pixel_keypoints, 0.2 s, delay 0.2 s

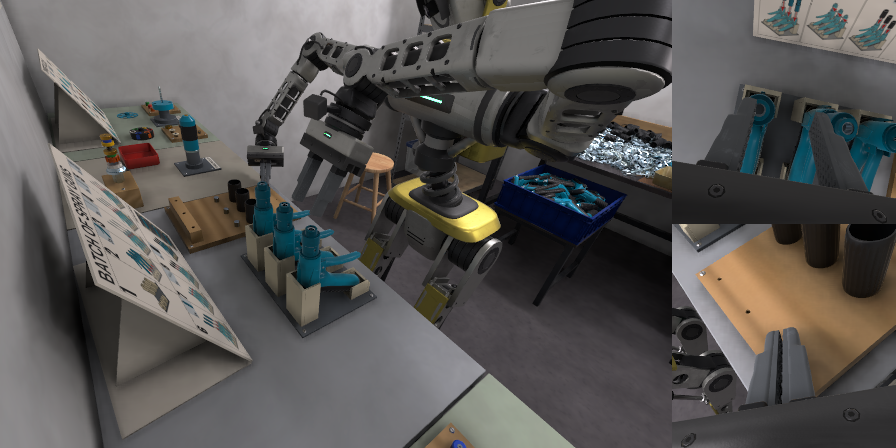R -215 -127 1010, 6 90 -43, -99 0 -15, 2. L -44 -37 539, -45 86 24, -60 -49 64, 44. Base. Camera 497, 8 -83 -56

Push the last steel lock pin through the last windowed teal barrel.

R430389500430436499426436501 L514384494470473494492501494 B500500500
